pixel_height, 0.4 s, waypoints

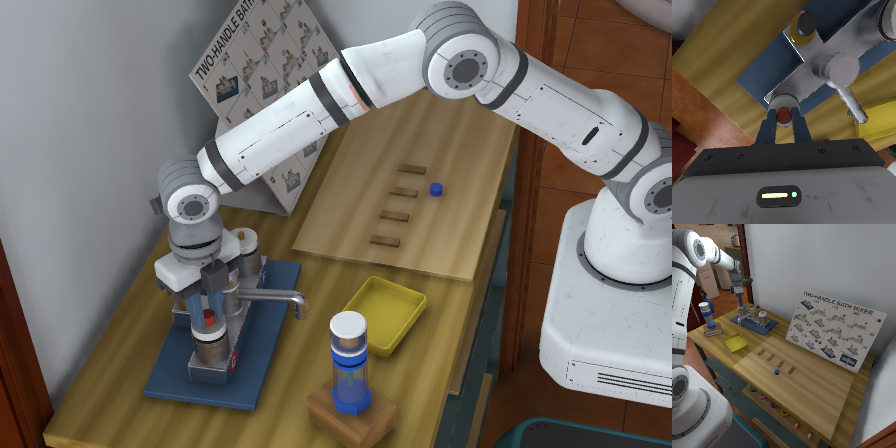R -218 1103 1094, -1 100 0, 74 0 68, 21. Camera 1230, -2 65 76, 100 3 0

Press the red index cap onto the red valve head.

R206314125500500500512
